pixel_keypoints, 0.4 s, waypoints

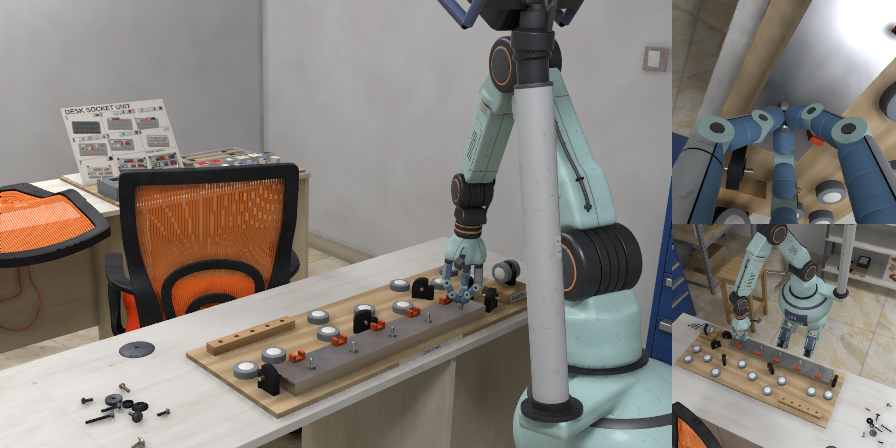R 283 163 1747, -3 94 34, -67 -27 69, 3, tips 0 -9 146, 8 5 146, -9 5 146. Base. Camera 748, 2 -95 -30

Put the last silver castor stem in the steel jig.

R628539502626614503621611500t500505497i492496496m507496496 B500500500
